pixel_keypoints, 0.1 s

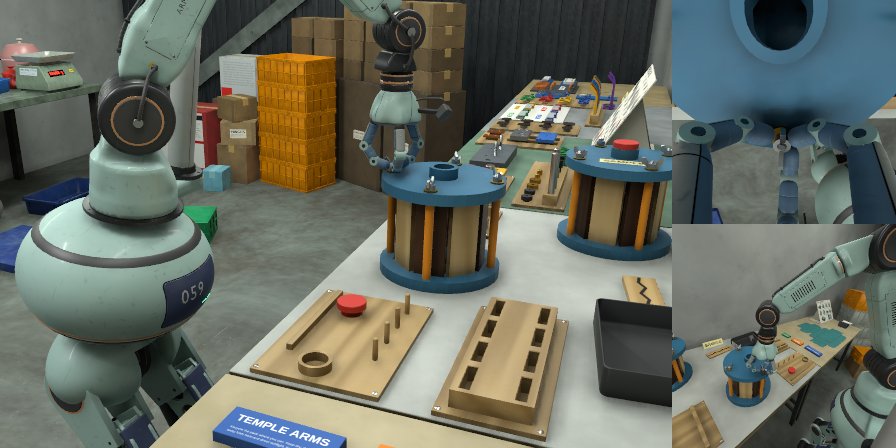R 106 -100 1276, -1 94 33, -80 19 -57, 14, tips 0 -19 131, 11 7 132, -8 11 131. Base. Camera 516, 0 -94 -33

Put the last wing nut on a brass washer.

R558322502567415506545421496t500492501i513508500m485504501 B500500500
